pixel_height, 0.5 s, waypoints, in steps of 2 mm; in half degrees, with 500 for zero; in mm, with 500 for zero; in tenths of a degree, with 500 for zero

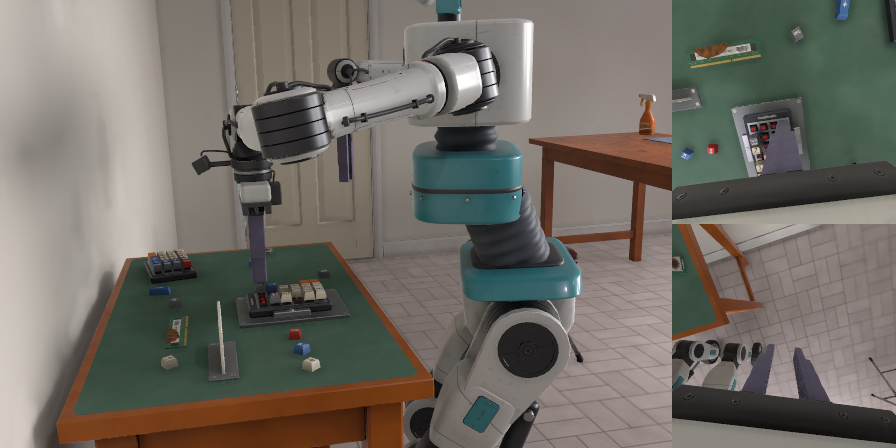R 16 269 1727, 0 100 0, 24 0 97, 33. L -145 344 1140, 0 100 0, -18 0 98, 0. Base. Camera 1181, -1 22 98, 100 4 0

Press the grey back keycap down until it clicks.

L259281412500500500501 B500500500
